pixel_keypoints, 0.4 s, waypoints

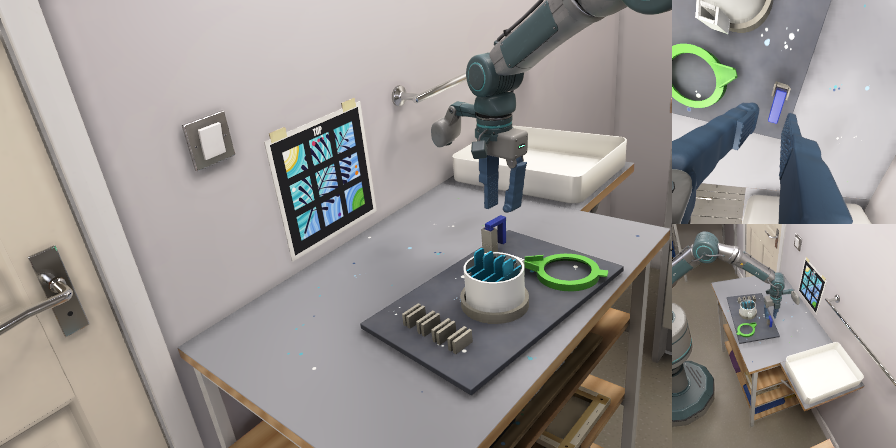R 307 -44 1117, 11 89 43, -61 -28 74, 32. Camera 619, -17 -88 -44

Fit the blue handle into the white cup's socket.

R659409513669499513648488513
